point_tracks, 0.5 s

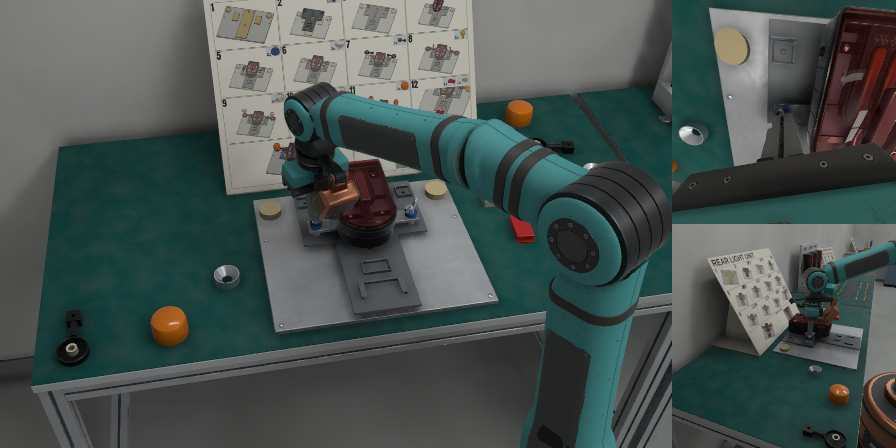R -37 -23 1428, -1 73 68, 88 -32 35, 3. Base. Camera 1035, 1 -73 -68
0: (314.3, 160.3, 1.346)
1: (309.4, 212.8, 1.424)
2: (320.4, 209.0, 1.432)
base: (0.000, 0.000, 0.000)

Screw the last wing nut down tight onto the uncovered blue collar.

0: (314.3, 160.7, 1.347)
1: (309.9, 210.3, 1.431)
2: (320.3, 212.3, 1.427)
